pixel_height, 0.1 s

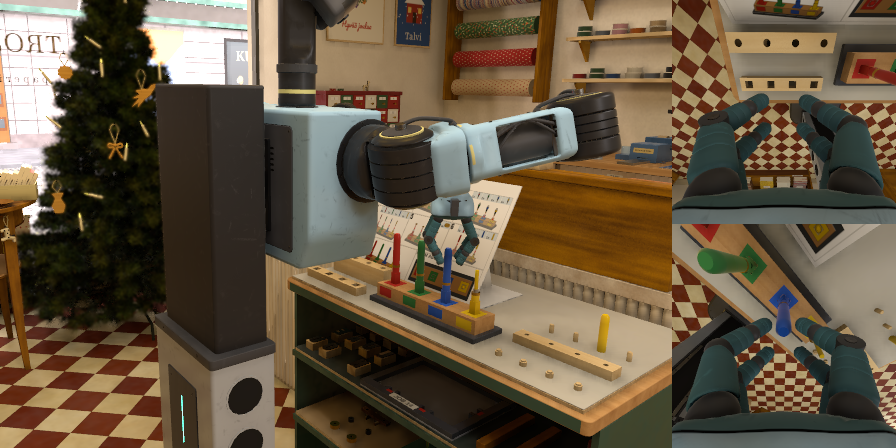R 231 324 1126, 0 100 0, 100 0 -10, 23, tips 19 -20 131, 19 19 131, -19 19 131, -19 -19 131. L 19 287 1378, 0 100 -1, 61 -1 -79, 30, tips 18 23 131, 19 -23 131, -19 -23 131, -19 23 131. Base. Camera 481, 0 23 97, 100 -1 0

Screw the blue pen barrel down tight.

R453255157500434500501t500501500i500500500m500500500r500500500 L341209194500500500499t500501500i500500500m500500500r500500500
